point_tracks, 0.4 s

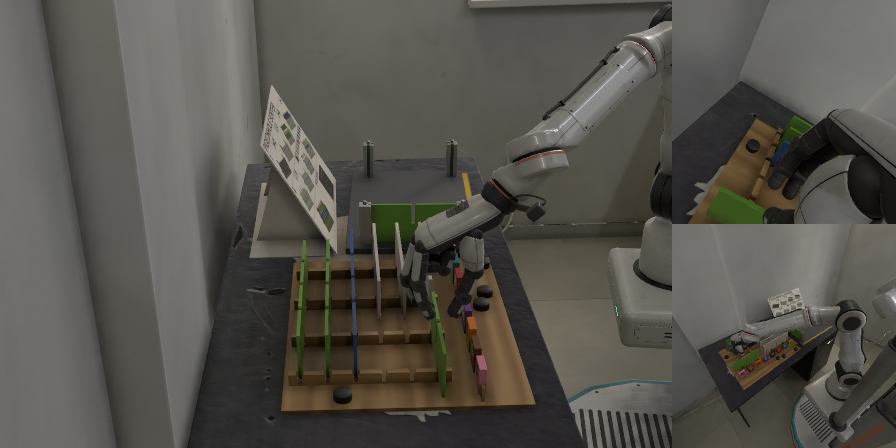R 176 136 1530, -4 94 34, -100 -5 1, 19, tips 22 46 177, 34 87 178, 9 87 178, -14 57 94, -31 56 85. Base. Camera 941, -3 -90 -43
0: (446.4, 237.4, 1.489)
1: (452.5, 305.5, 1.530)
2: (428.8, 304.4, 1.530)
3: (0.022, 0.046, 0.177)
4: (0.034, 0.087, 0.178)
5: (0.009, 0.087, 0.178)
6: (-0.014, 0.057, 0.094)
7: (-0.031, 0.056, 0.085)
base: (0.000, 0.000, 0.000)

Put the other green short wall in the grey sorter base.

0: (446.9, 243.3, 1.489)
1: (453.1, 311.6, 1.528)
2: (429.6, 310.8, 1.527)
3: (0.022, 0.045, 0.177)
4: (0.034, 0.086, 0.178)
5: (0.009, 0.087, 0.177)
7: (-0.030, 0.056, 0.085)
